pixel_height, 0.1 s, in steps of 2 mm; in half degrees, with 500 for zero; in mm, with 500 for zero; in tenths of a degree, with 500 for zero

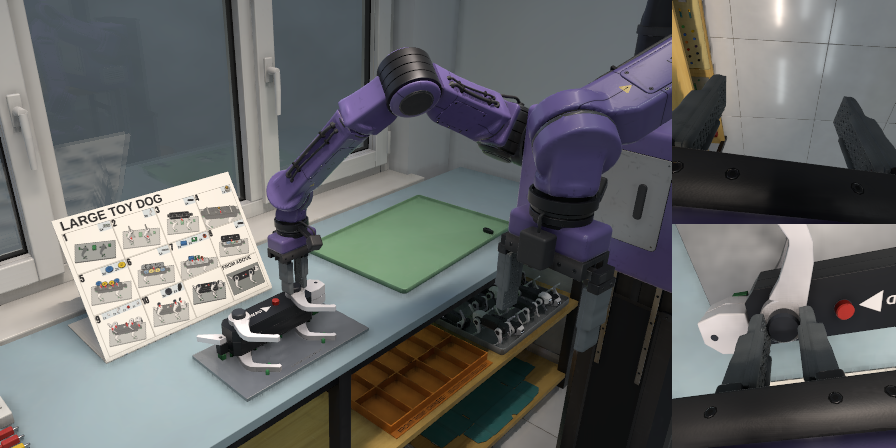R -93 635 1113, 0 100 0, -71 0 -71, 27. L 234 374 580, 0 100 0, 60 0 -80, 94. Base. Camera 1461, 0 41 91, 100 1 0

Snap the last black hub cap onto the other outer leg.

R293283412500500500516 L544315543 B500500500
